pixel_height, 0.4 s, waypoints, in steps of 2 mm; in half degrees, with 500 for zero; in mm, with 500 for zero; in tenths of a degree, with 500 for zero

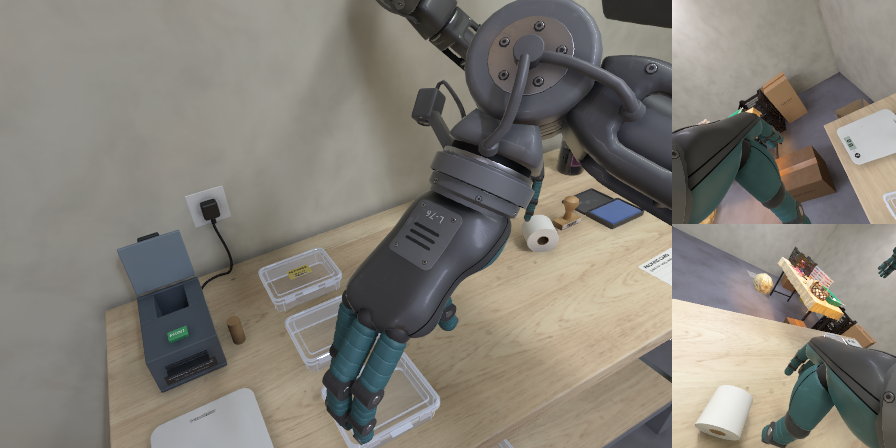R 355 528 784, 0 100 -1, -24 -1 -97, 51, tips 15 2 124, 15 91 125, 6 44 74, -10 40 66. L 22 285 221, 0 100 0, 79 0 62, 96, tips 15 12 123, 21 -106 124, 4 -106 125, -13 -107 122. Base. Camera 1502, -5 57 82, 100 10 0

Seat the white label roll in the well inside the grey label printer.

R548200485501486499501t500500500i500500500m500500500r500500500 L397356609 B500500500
